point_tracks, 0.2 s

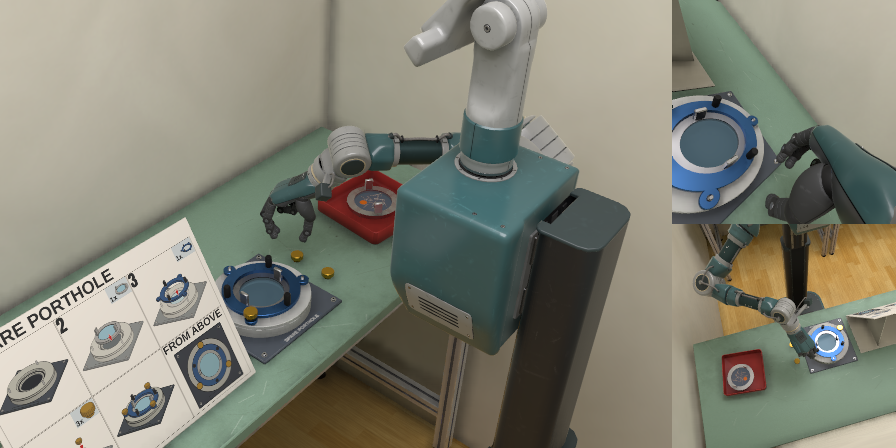R -91 17 1665, -5 81 59, -97 -19 18, 40, tips 15 19 124, 23 74 125, 6 75 126, -10 40 66, -22 39 60. Base. Camera 1112, 3 -80 -60
0: (288.9, 179.9, 1.594)
1: (303.0, 234.9, 1.659)
2: (273.0, 229.0, 1.670)
3: (0.015, 0.019, 0.124)
4: (0.023, 0.074, 0.125)
5: (0.006, 0.075, 0.126)
6: (-0.010, 0.040, 0.066)
7: (-0.022, 0.039, 0.060)
base: (0.000, 0.000, 0.000)

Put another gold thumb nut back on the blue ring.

0: (296.4, 172.2, 1.628)
1: (310.6, 225.3, 1.696)
2: (280.6, 220.6, 1.704)
3: (0.015, 0.018, 0.124)
4: (0.024, 0.074, 0.126)
7: (-0.021, 0.039, 0.060)
